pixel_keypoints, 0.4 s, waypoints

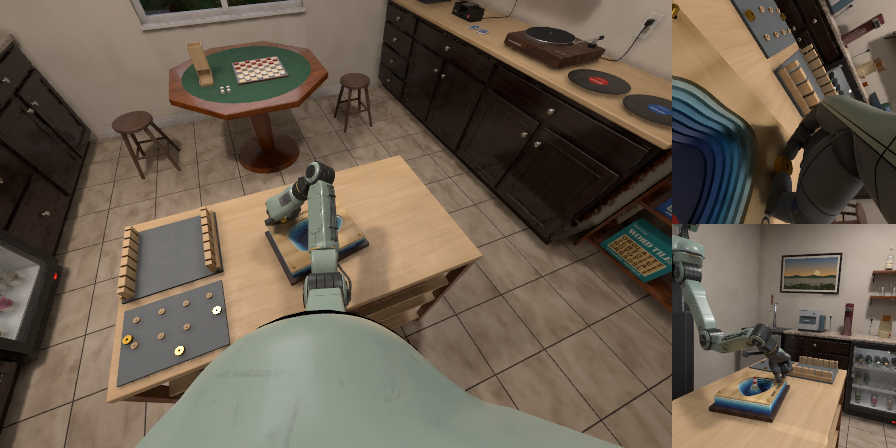R -193 -13 920, -19 32 93, -90 32 -29, 8, tips 22 36 128, 24 74 130, 8 52 81, -13 49 73. Base. Camera 796, 0 -59 -80

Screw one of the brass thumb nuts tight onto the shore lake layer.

R440475499450494497445493506t501507497i501494498m500501496r500502495 B500500500
